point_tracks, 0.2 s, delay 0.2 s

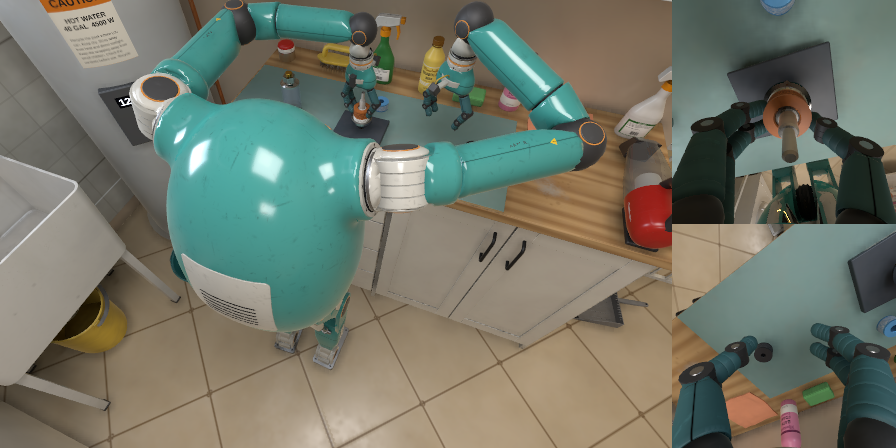R 271 -270 883, 2 51 86, -65 -65 39, 57, tips 0 -38 145, 12 36 147, -12 37 146. L 71 -334 1024, 4 51 86, 77 53 -36, 37, tips 0 31 145, 12 -24 146, -12 -21 147. Base. Camera 1638, -1 -56 -83
0: (456.1, 73.7, 0.780)
1: (454.8, 123.6, 0.868)
2: (431.1, 107.4, 0.899)
3: (0.000, -0.038, 0.145)
4: (0.012, 0.036, 0.147)
5: (-0.012, 0.037, 0.146)
10: (360.1, 71.8, 0.921)
11: (367.1, 112.3, 1.014)
12: (351.6, 104.1, 1.034)
13: (0.000, 0.031, 0.145)
14: (0.012, -0.024, 0.146)
15: (-0.012, -0.021, 0.147)
base: (0.000, 0.000, 0.000)

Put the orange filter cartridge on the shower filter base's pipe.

0: (456.0, 73.6, 0.780)
1: (454.8, 123.6, 0.868)
2: (431.0, 107.3, 0.899)
4: (0.012, 0.037, 0.146)
10: (360.0, 72.1, 0.922)
11: (368.3, 113.2, 1.013)
12: (350.3, 103.7, 1.037)
13: (0.000, 0.037, 0.144)
14: (0.012, -0.030, 0.146)
15: (-0.012, -0.025, 0.146)
